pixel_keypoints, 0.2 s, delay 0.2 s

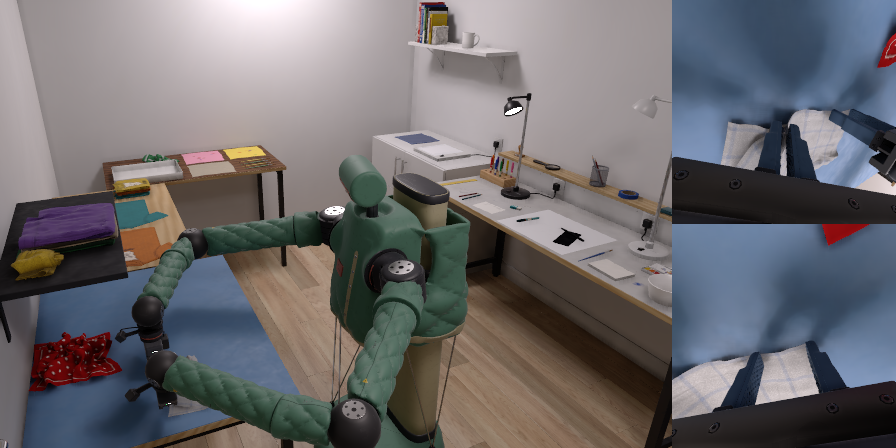R -543 442 1616, -2 92 39, -41 -36 84, 50. L -475 477 1485, -24 58 78, -34 -80 49, 8. Base. Camera 1065, 0 -92 -40

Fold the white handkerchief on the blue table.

R316668501 L329732500328749499330760501 B500500500
